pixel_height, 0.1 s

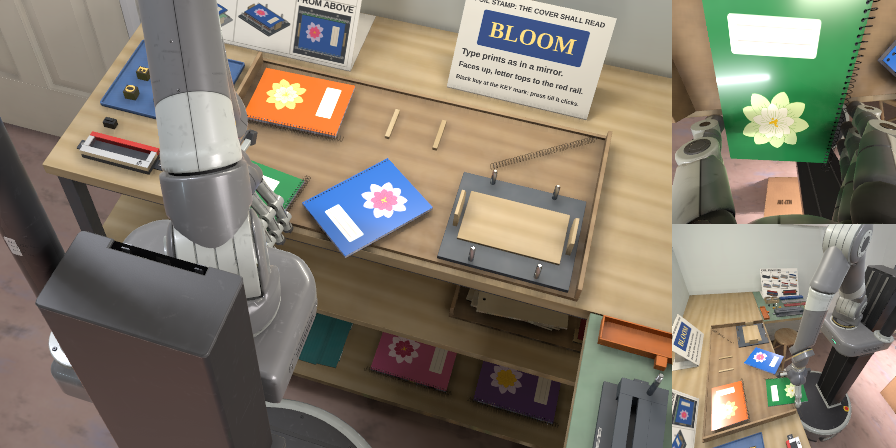R -200 1282 950, 1 100 0, 89 -1 -45, 152, tips 0 -93 175, 30 91 177, 0 91 178, -30 92 177. Base. Camera 1303, -1 81 59, 100 1 0

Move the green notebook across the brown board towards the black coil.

Rt500502501i500494501m500494501r500494501 B500500500
